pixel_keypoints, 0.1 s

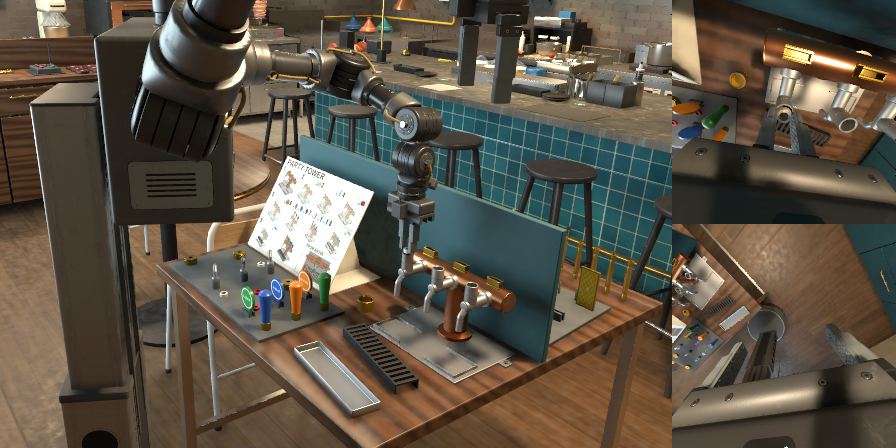R 177 -169 800, -2 93 36, 15 36 -92, 110. L 169 50 1547, -2 93 36, 59 30 -75, 19. Base. Camera 817, 2 -93 -36

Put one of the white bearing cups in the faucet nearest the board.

R655138500 L574461501574536503566530500 B500500500
